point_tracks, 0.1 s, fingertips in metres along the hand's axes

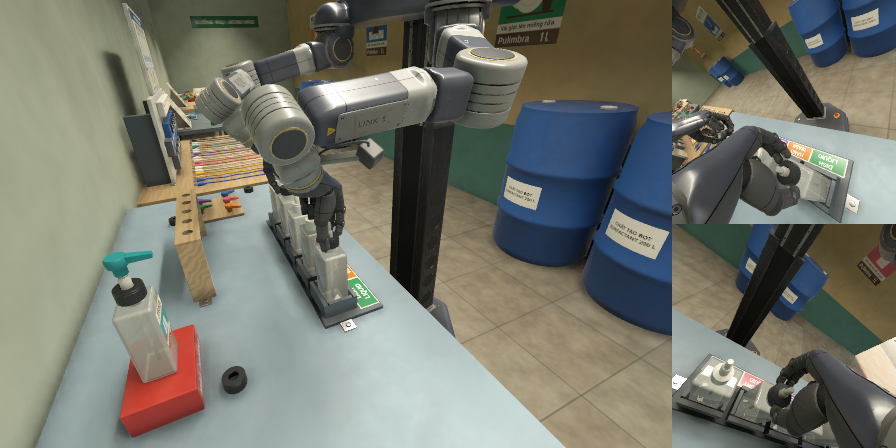R -121 -89 762, 5 88 47, 96 -17 22, 27, tips 15 26 124, 24 68 125, 6 68 125, -10 40 60, -21 40 55. L -12 20 541, 5 88 46, -25 46 -85, 39, tips 15 -20 124, 24 -74 126, 6 -74 125, -10 -41 63, -22 -40 57. Base. Camera 1222, -5 -88 -46
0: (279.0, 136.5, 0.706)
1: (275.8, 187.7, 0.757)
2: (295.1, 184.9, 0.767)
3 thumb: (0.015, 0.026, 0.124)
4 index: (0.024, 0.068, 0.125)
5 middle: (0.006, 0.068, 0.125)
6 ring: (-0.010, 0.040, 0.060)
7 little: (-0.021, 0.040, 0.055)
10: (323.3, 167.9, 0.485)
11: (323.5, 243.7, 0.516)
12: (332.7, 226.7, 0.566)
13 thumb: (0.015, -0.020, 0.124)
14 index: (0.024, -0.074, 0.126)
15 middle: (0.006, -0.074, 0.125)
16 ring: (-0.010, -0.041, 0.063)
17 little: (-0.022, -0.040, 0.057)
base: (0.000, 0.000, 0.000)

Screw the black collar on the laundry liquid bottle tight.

0: (278.8, 136.5, 0.706)
1: (278.7, 187.0, 0.760)
2: (291.8, 185.9, 0.763)
3 thumb: (0.016, 0.036, 0.122)
4 index: (0.023, 0.063, 0.124)
5 middle: (0.006, 0.062, 0.123)
6 ring: (-0.010, 0.040, 0.058)
7 little: (-0.021, 0.040, 0.053)
10: (323.6, 168.3, 0.486)
11: (326.6, 244.3, 0.515)
12: (330.2, 226.9, 0.568)
13 thumb: (0.016, -0.020, 0.124)
16 ring: (-0.010, -0.041, 0.065)
17 little: (-0.021, -0.040, 0.058)
